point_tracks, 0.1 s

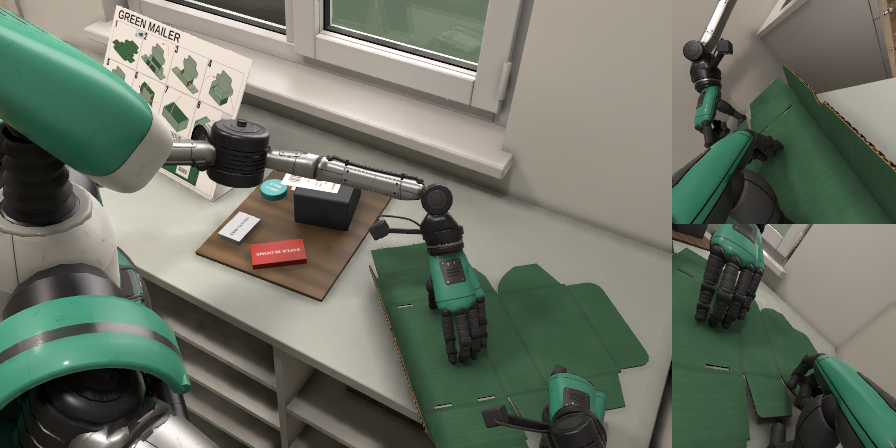R 319 286 937, 8 57 82, 34 -79 51, 27, tips 17 18 106, 16 77 107, 6 43 74, -10 40 66, -21 39 60. L 181 175 1049, 7 76 65, -20 -63 75, 96, tips 15 12 123, 21 -106 124, 4 -106 125, -13 -107 122, -28 -104 102. Base. Camera 1618, 1 -75 -66
0: (567.2, 386.3, 0.839)
1: (546.5, 429.9, 0.925)
2: (551.7, 400.0, 0.949)
3: (0.017, 0.018, 0.106)
4: (0.016, 0.077, 0.107)
5: (0.006, 0.043, 0.074)
6: (-0.010, 0.040, 0.066)
7: (-0.021, 0.039, 0.060)
10: (446.7, 277.6, 0.971)
11: (432.5, 303.0, 1.093)
12: (455.4, 355.5, 1.005)
13: (0.015, 0.012, 0.123)
14: (0.021, -0.106, 0.124)
15: (0.004, -0.106, 0.125)
16: (-0.013, -0.107, 0.122)
17: (-0.028, -0.104, 0.102)
base: (0.000, 0.000, 0.000)

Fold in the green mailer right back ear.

0: (563.7, 382.7, 0.849)
1: (543.5, 426.5, 0.935)
2: (548.8, 396.7, 0.960)
4: (0.016, 0.077, 0.108)
10: (445.3, 283.6, 0.982)
11: (430.9, 308.5, 1.101)
12: (451.3, 357.8, 1.021)
13: (0.014, 0.001, 0.126)
15: (0.007, -0.093, 0.128)
